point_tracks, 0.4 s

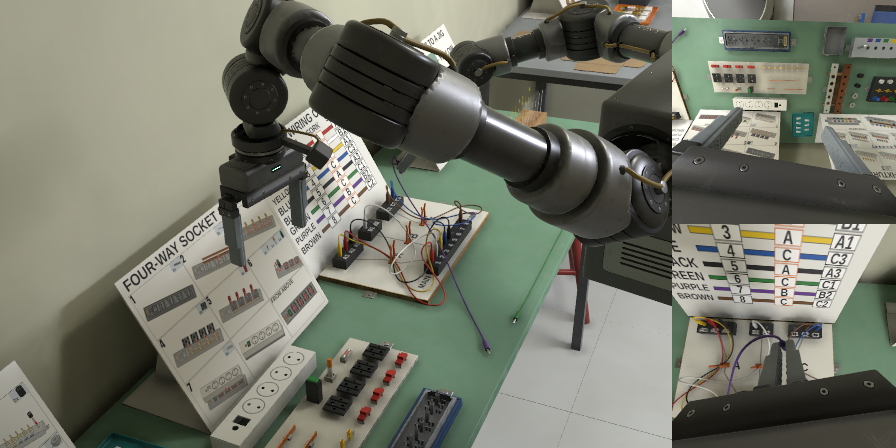R 149 -133 1896, -44 61 66, 22 -63 74, 8. L -89 16 1139, 5 87 49, -62 41 -67, 110. Base. Camera 998, -5 -87 -49
0: (430.2, 125.8, 1.817)
1: (401.4, 166.6, 1.886)
2: (403.4, 159.4, 1.906)
10: (260.1, 153.3, 1.080)
11: (234.1, 256.6, 1.095)
12: (299.8, 215.5, 1.182)
base: (0.000, 0.000, 0.000)

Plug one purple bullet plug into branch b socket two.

0: (412.7, 150.9, 1.833)
1: (377.2, 183.6, 1.902)
2: (380.5, 179.4, 1.917)
10: (259.9, 153.4, 1.080)
11: (234.0, 256.8, 1.095)
12: (299.7, 215.7, 1.182)
